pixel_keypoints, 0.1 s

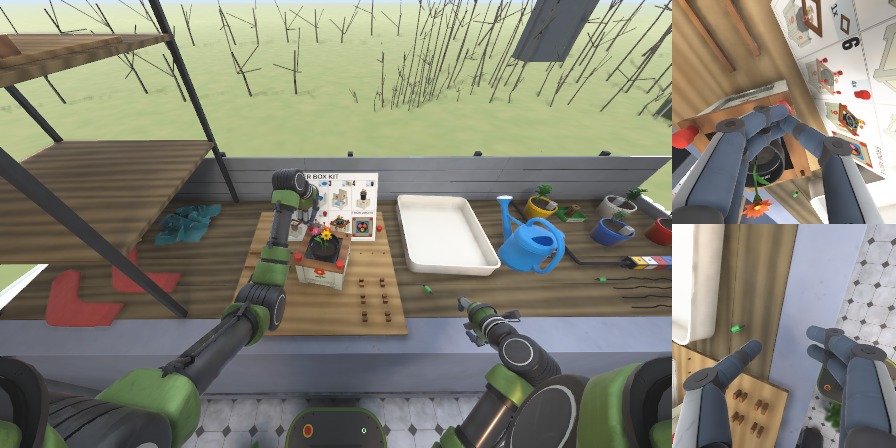R 389 285 663, 18 37 91, 29 86 -41, 49, tips 0 -34 145, 12 33 146, -12 33 146. L -97 -11 855, 0 69 72, 55 -60 58, 0, tips 0 4 144, 12 -4 145, -12 -4 146. Base. Head 0 46. Camera 799, 0 -70 -72

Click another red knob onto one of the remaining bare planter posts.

R646643501622622504637662498t500500500i500500500m500500500 L471462513475496511472501511t500497498i500502499m500502499 B500500500
